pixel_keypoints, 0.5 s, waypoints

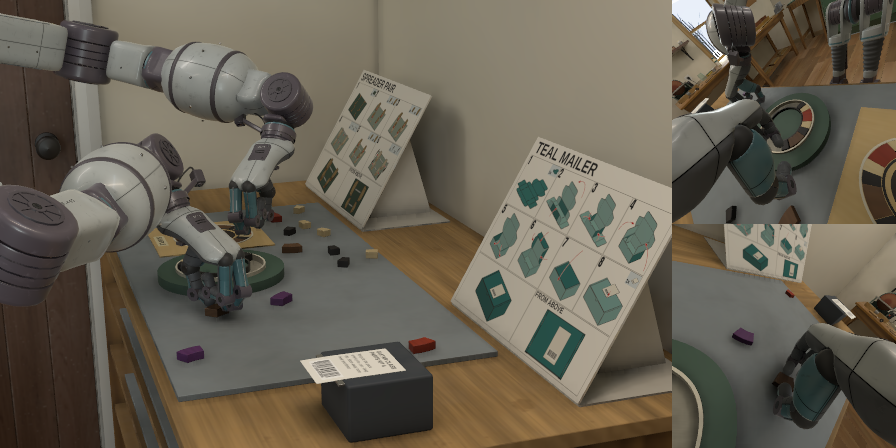R -186 136 1767, 3 96 27, 75 15 -64, 6, tips 24 37 133, 27 74 135, 9 54 90. L -148 14 2028, 3 96 27, 38 -26 89, 15, tips 24 -33 134, 26 -82 136, 9 -54 90. Base. Camera 1506, -2 -96 -27

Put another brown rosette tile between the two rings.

R373475505372581504382585507t501504499i501497499m500500494 L452390567453477565456483567t500500500i500500500m500500503 B500500500
